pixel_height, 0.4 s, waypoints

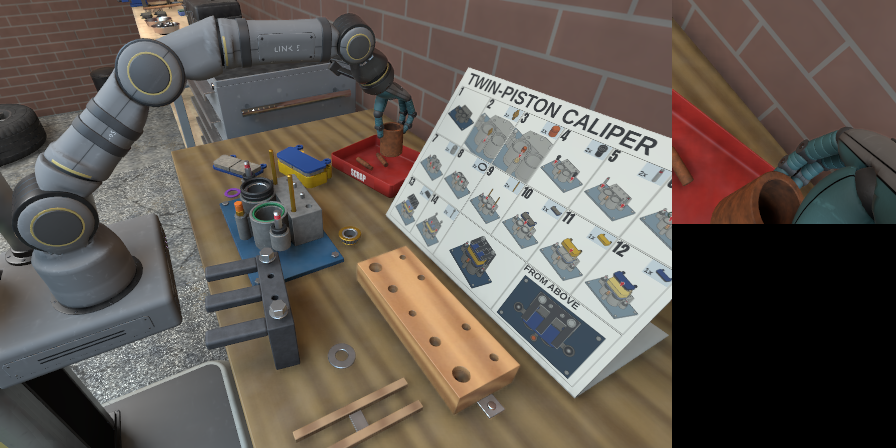R 107 332 738, -1 100 -1, 87 1 49, 40, tips 15 13 105, 21 65 105, 6 66 105. Base. Camera 457, -2 62 79, 100 3 0

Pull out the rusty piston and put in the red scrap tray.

R396130118501499499485t504543482i496473492m499480493 B500500500
